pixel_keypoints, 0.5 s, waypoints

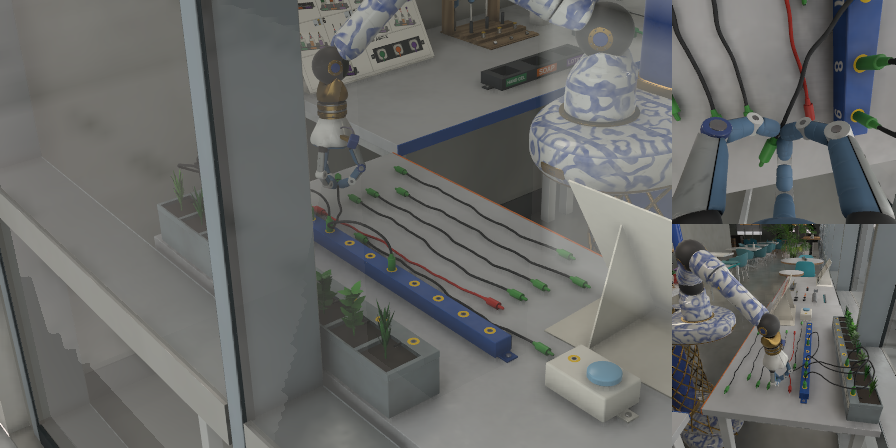R -2 -74 2201, 4 95 31, -100 2 7, 3, tips 0 -14 133, 3 3 133, -9 6 131. Base. Camera 1013, -5 -88 -47

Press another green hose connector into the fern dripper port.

R487277452490368452482368453t500500500i501500500m506496501 B500500500
